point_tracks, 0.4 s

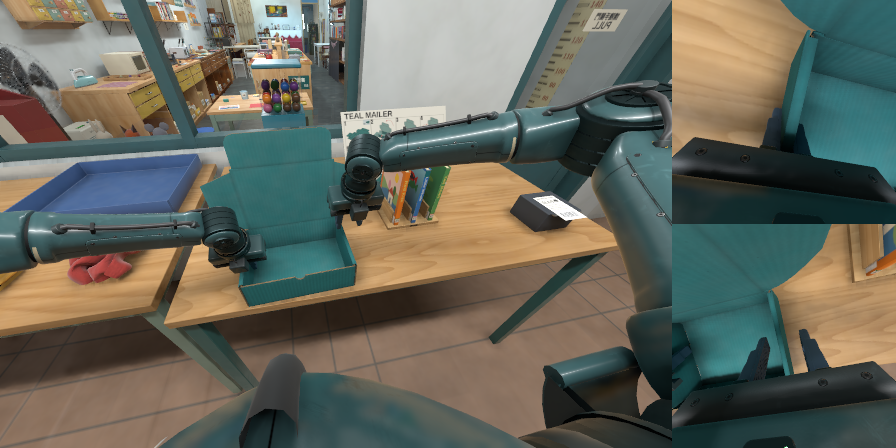R 32 -5 558, -8 51 86, 97 -15 18, 42. L -224 107 584, -7 48 87, 97 -15 17, 9. Base. Head -11 41. Camera 492, 0 -75 -66
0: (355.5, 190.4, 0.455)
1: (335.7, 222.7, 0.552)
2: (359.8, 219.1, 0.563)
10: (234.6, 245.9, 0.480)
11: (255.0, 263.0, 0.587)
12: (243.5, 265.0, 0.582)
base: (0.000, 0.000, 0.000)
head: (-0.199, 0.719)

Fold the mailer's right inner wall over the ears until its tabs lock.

0: (388.0, 154.7, 0.427)
1: (360.8, 196.9, 0.522)
2: (387.3, 193.4, 0.534)
10: (229.7, 243.1, 0.474)
11: (249.5, 261.3, 0.580)
12: (241.4, 262.6, 0.577)
head: (-0.198, 0.719)
